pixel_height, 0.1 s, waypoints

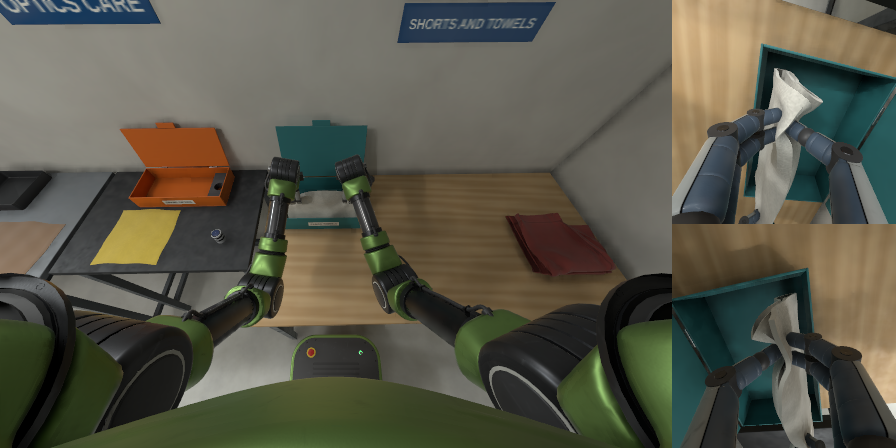R 48 686 551, 0 100 5, -8 5 -100, 3, tips 0 -9 143, 12 10 145, -12 11 144. L -154 687 547, 0 100 5, -14 -5 99, 1, tips 0 9 142, 12 -10 145, -12 -9 145. Base. Head 0 58. Camera 853, 0 85 53, 100 0 0

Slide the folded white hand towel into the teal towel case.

R347201141500500500498t500522487i500481492m500482492 L296202140500500500499t500478488i500518491m500517492 B500501500 E498500
